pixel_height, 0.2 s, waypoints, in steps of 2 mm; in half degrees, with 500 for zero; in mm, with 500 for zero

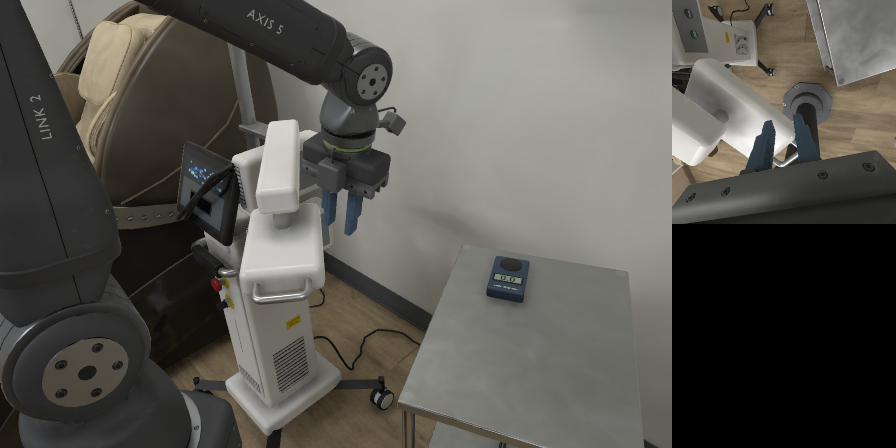R -21 345 601, -14 98 13, 83 19 -52, 26. Camera 1323, -4 50 86, 100 8 0

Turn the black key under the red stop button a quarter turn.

R251216500501503509500
